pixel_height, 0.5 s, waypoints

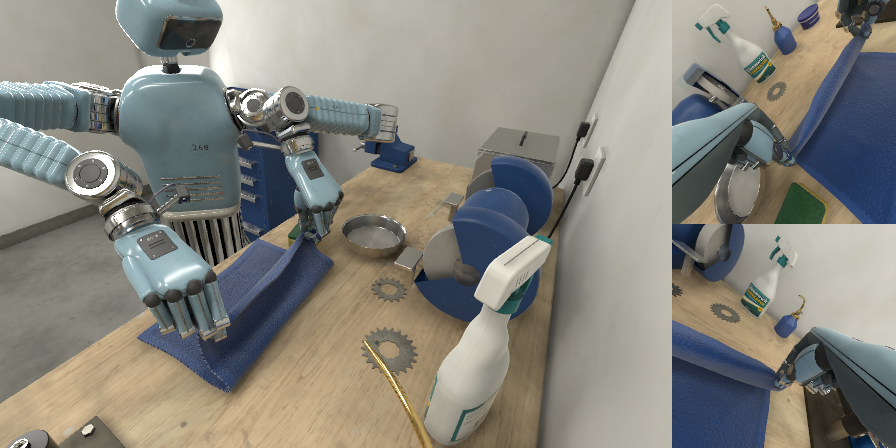R -165 363 310, 6 100 -5, 76 -8 -64, 0, tips 17 76 127, 18 93 128, 7 72 72, -10 65 57, -22 62 51. L -44 366 561, -20 95 24, -61 -31 73, 0, tips 18 -73 127, 19 -89 126, 7 -66 80, -10 -64 58, -22 -62 51. Camera 447, 1 52 85, 100 -3 0

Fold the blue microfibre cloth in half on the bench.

R172318062504499505500t502521491i505476489m500498497r500500500l500500500 L277231059525505520500t501478490i505523490m501501496r500500500l500500500
